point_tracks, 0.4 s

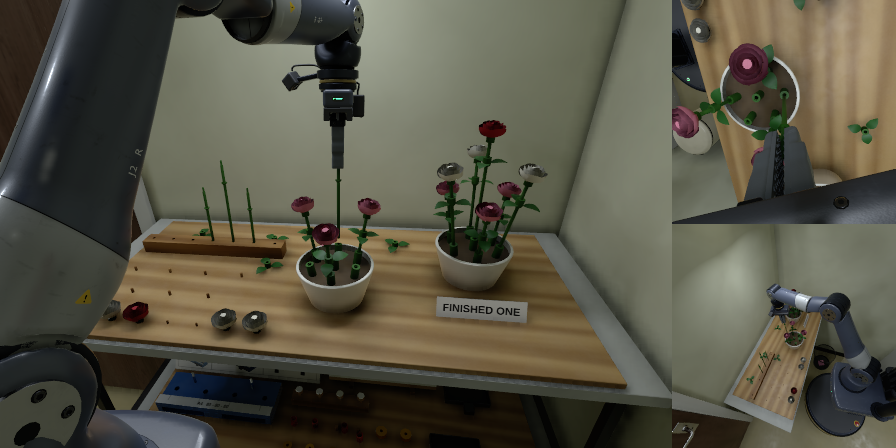R 3 -113 665, 0 95 32, 0 -32 95, 5. Base. Camera 477, -4 -88 -48
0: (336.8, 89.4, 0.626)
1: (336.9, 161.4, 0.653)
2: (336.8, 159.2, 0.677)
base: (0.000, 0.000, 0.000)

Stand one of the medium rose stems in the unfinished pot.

0: (337.0, 100.5, 0.633)
1: (337.0, 171.1, 0.662)
2: (336.9, 169.0, 0.681)
